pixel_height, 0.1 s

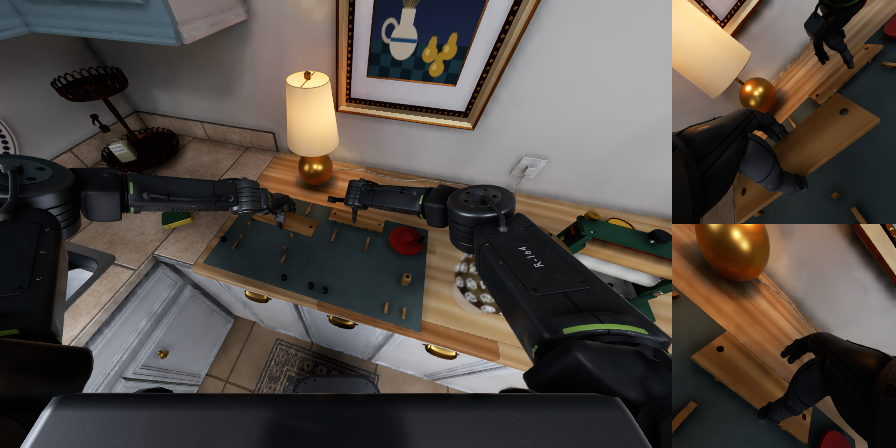R 75 600 522, 0 100 0, 29 0 96, 70, tips 13 -2 104, 20 81 106, 5 81 105, -8 34 56, -18 32 50. L -154 535 439, 0 100 0, -36 0 -93, 53, tips 13 -4 105, 20 -70 106, 5 -70 105, -9 -36 47, -19 -35 42. Base. Head 0 52. Camera 666, 0 79 61, 100 0 0

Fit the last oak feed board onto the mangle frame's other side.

R357211065500500500501t500500500i500500500m500500500r499500500l500500500 L285217131500500500485t501483499i499509499m500508499r500500500l500500500 B500500500
